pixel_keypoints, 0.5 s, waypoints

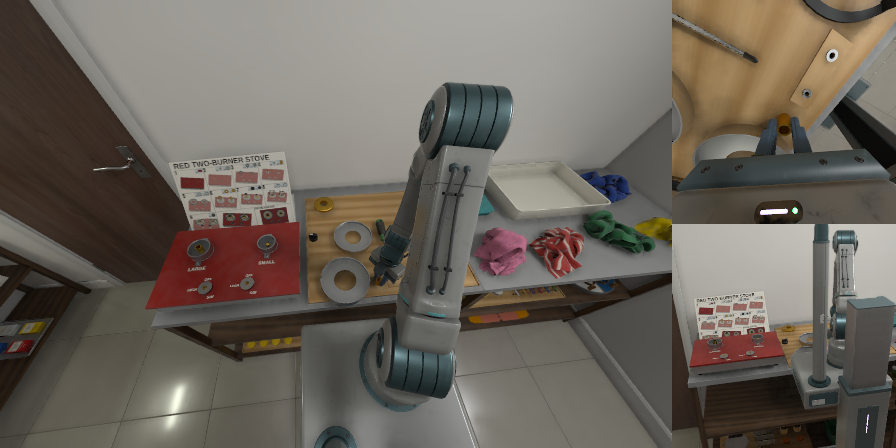R 152 193 779, -11 69 71, 63 60 -49, 19. Base. Camera 760, 0 -63 -78

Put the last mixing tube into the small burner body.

R536525433525558433530563446 B500500500
